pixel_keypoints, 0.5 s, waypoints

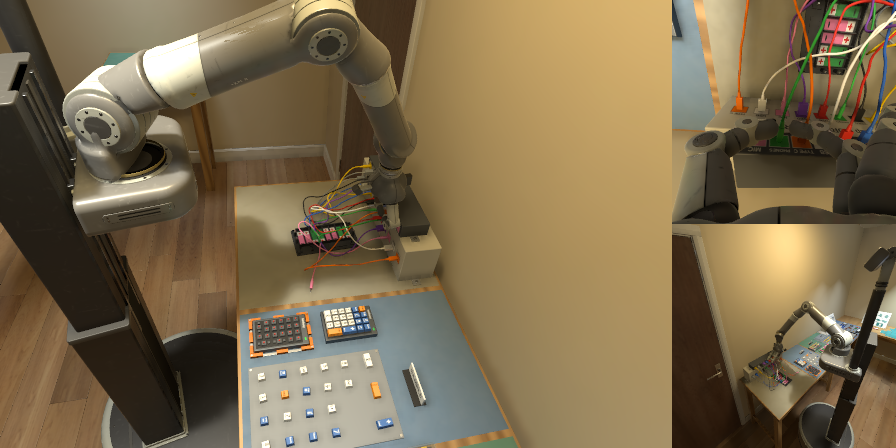R 137 -18 1153, -2 67 74, -27 -72 64, 12, tips 0 -19 157, 30 125 157, 0 17 160, -30 123 159. Base. Camera 1716, 7 -73 -68

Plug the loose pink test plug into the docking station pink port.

R529437468527489472526481468t500502501i500500500m500499500r500504497 B499500500
